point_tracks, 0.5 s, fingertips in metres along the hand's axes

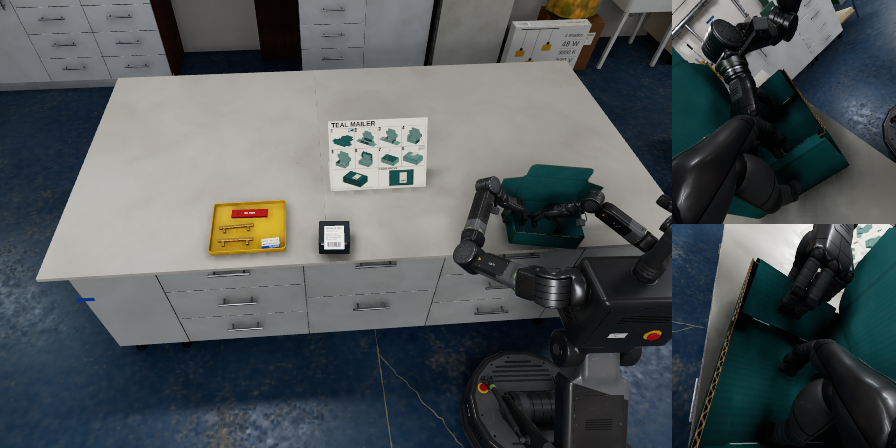R 847 16 1892, -1 64 77, -89 -35 28, 66, tips 14 4 124, 23 84 125, 7 86 125, -10 41 65, -22 39 59. L 710 -7 1861, 20 65 73, -97 3 23, 36, tips 15 -23 124, 24 -74 125, 6 -74 125, -10 -41 63, -22 -40 57. Base. Camera 1466, 0 -65 -76
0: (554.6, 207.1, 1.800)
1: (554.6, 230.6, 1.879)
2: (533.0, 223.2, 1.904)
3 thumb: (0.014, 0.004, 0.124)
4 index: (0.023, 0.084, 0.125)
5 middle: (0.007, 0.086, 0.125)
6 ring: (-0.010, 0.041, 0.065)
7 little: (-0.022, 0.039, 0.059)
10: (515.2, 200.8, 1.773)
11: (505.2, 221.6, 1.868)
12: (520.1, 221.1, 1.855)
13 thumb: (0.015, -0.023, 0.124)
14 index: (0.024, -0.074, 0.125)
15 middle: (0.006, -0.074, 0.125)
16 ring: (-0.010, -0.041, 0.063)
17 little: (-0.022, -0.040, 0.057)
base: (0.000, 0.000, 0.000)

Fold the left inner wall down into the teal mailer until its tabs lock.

0: (553.5, 210.4, 1.812)
1: (553.6, 233.8, 1.891)
2: (532.5, 226.6, 1.916)
3 thumb: (0.015, 0.008, 0.124)
4 index: (0.023, 0.086, 0.125)
5 middle: (0.007, 0.087, 0.126)
6 ring: (-0.010, 0.041, 0.064)
7 little: (-0.021, 0.039, 0.058)
10: (512.8, 200.8, 1.776)
11: (504.4, 221.6, 1.869)
12: (516.3, 221.2, 1.859)
13 thumb: (0.015, -0.029, 0.123)
14 index: (0.024, -0.069, 0.125)
15 middle: (0.006, -0.069, 0.124)
17 little: (-0.021, -0.040, 0.057)
